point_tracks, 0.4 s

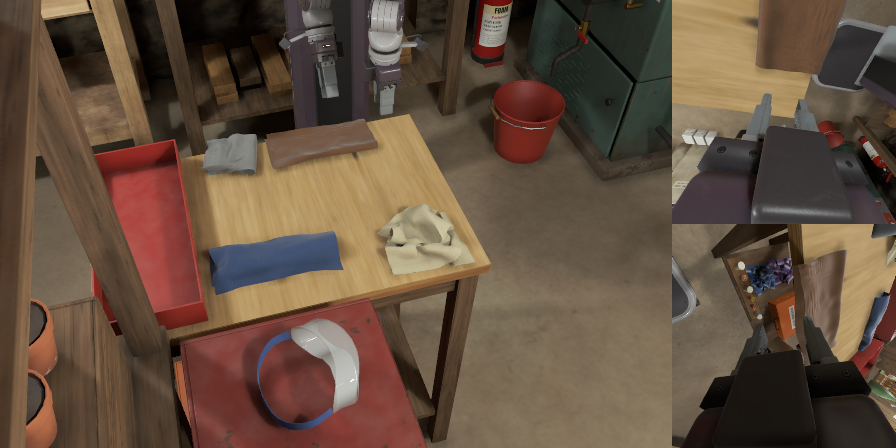R -15 -320 1695, 16 97 21, 19 17 -97, 53. L 108 -276 1587, 3 67 75, -24 -72 65, 35. Base. Camera 1874, -3 -68 -74
0: (320.8, 41.2, 1.670)
1: (326.2, 91.5, 1.731)
2: (331.7, 91.3, 1.660)
10: (383.8, 57.6, 1.498)
11: (378.9, 94.7, 1.605)
12: (385.9, 109.4, 1.569)
base: (0.000, 0.000, 0.000)

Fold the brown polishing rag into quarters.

0: (322.4, 43.5, 1.678)
1: (328.2, 94.3, 1.734)
2: (333.7, 92.4, 1.659)
10: (381.4, 60.7, 1.491)
11: (376.8, 97.6, 1.599)
12: (383.7, 112.5, 1.563)
